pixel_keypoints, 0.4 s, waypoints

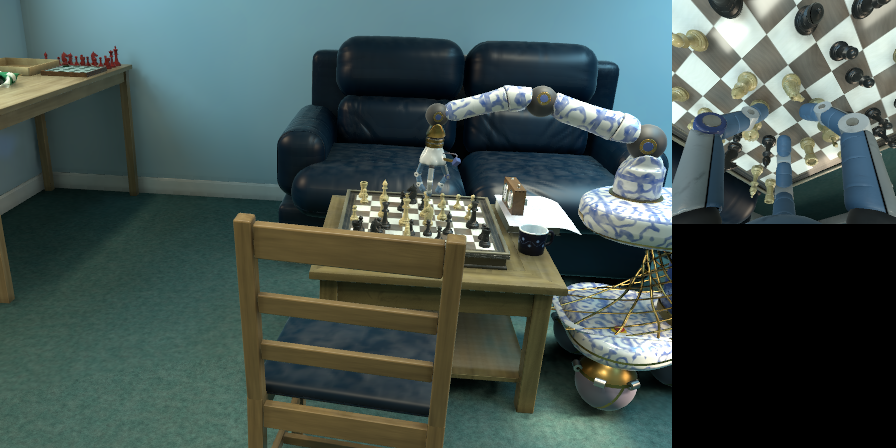R 316 -116 2153, -4 93 36, -95 7 -29, 40, tips 0 -28 146, 24 14 146, -24 14 147. Base. Camera 839, 3 -93 -36

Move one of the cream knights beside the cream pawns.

R595407496601458495582460498t500500500i500500500m500500500 B500500500
